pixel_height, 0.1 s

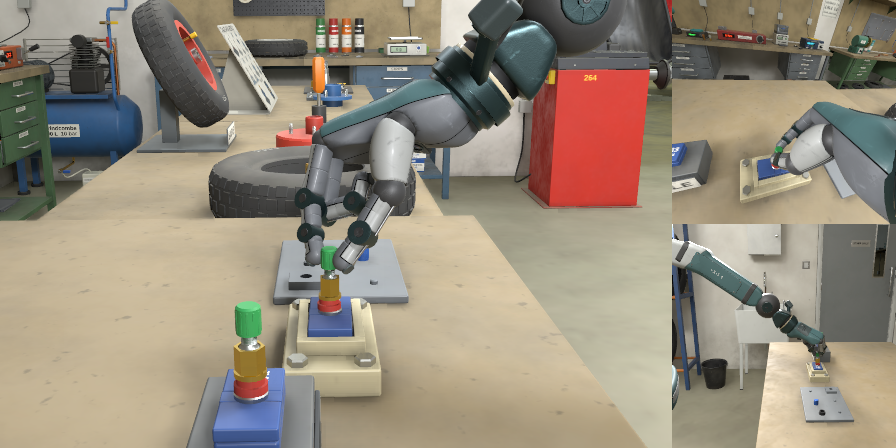R -4 159 512, -30 84 -45, -83 0 56, 1, tips 14 36 124, 16 58 125, 7 45 63. Camera 240, 0 26 96, 100 1 0

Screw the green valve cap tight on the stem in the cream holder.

R330248082504497498499t500499500i500501500m500499501
